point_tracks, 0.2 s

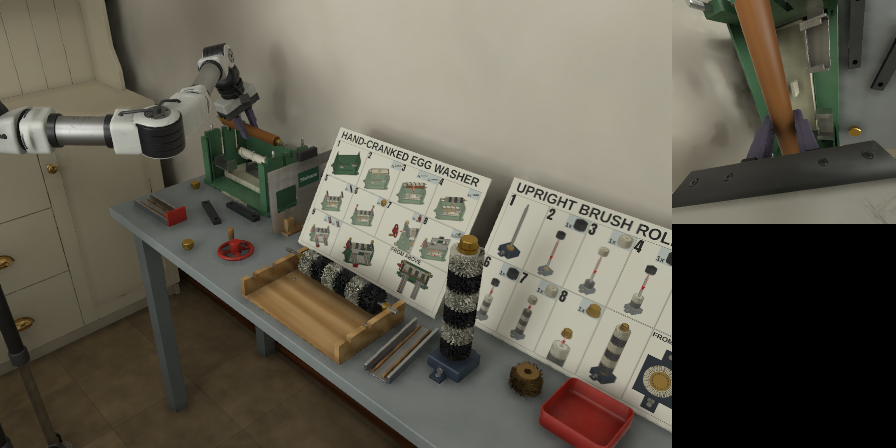R -239 -258 1594, 25 70 67, -66 63 -40, 27. Base. Camera 1529, 0 -87 -49
0: (232.5, 92.5, 1.514)
1: (254.7, 124.6, 1.604)
2: (242.3, 134.3, 1.585)
base: (0.000, 0.000, 0.000)

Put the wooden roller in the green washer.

0: (232.3, 95.9, 1.518)
1: (252.7, 129.2, 1.605)
2: (244.1, 135.9, 1.592)
